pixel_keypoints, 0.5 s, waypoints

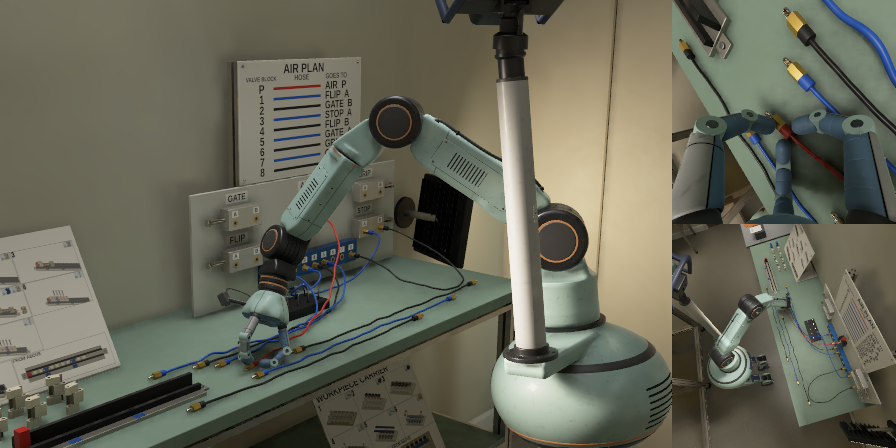R -165 279 1770, -23 93 -29, 36 36 86, 22, tips 0 -19 133, 17 9 132, -17 9 132. Base. Camera 659, 1 -98 -21

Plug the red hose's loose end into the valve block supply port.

R430628500412712503419716497t500502500i492497501m507497500 B500500500
